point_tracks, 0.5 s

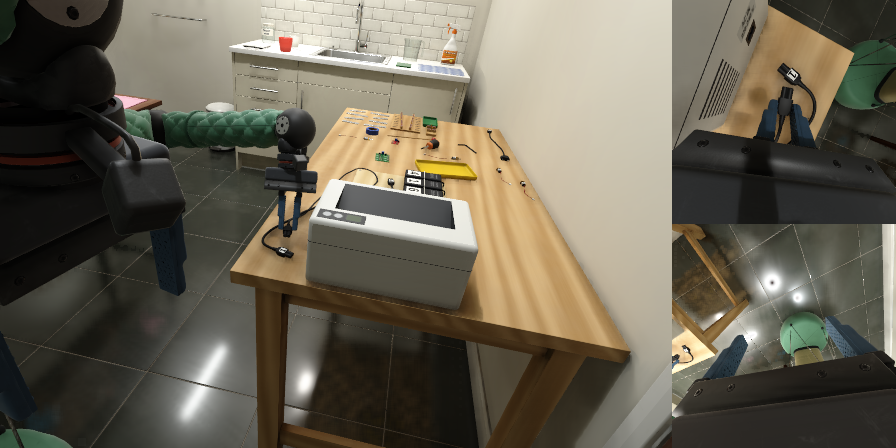R -158 70 267, -10 85 51, -40 44 -81, 110. L -106 1 857, -9 99 9, -99 -8 -6, 19. Base. Camera 493, 9 -85 -51
0: (58.6, 162.2, 0.206)
1: (174.6, 274.0, 0.319)
2: (2.0, 401.6, 0.214)
10: (291.4, 168.8, 0.847)
11: (278.4, 222.7, 0.856)
12: (296.0, 224.1, 0.858)
base: (0.000, 0.000, 0.000)

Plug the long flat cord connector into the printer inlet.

0: (58.9, 162.4, 0.206)
1: (174.7, 274.3, 0.319)
2: (2.2, 401.8, 0.214)
10: (279.9, 171.6, 0.823)
11: (280.8, 228.0, 0.835)
12: (289.8, 226.9, 0.842)
